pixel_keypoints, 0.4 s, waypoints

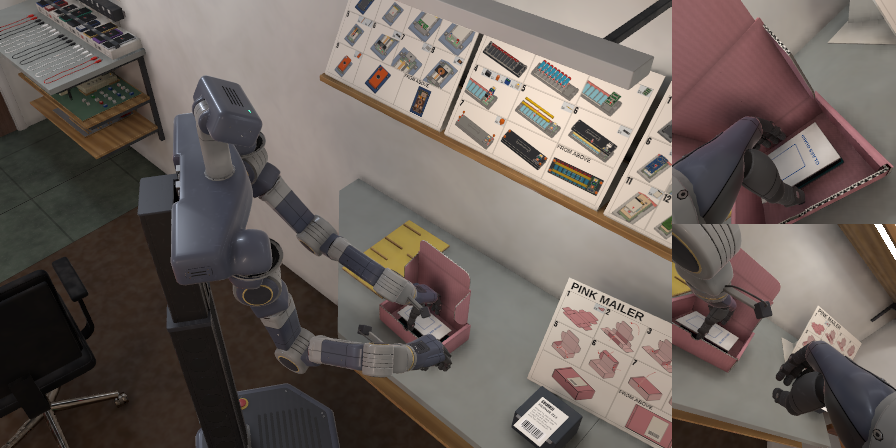R 226 336 1641, 27 59 76, 77 -60 19, 11, tips 15 34 124, 21 59 126, 4 59 126, -12 60 121, -28 62 110. L 245 263 1892, 5 73 68, -78 45 -43, 82, tips 14 1 125, 21 -95 126, 4 -97 126, -13 -96 121, -27 -95 107. Base. Camera 1545, -5 -73 -68

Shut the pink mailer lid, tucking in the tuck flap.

R583671500586712500597697500t500500500i500500500m500500499r500501500l500501500 L567579483552634487580613480t501496500i500506500m500505500r500505500l500503501 B500500500
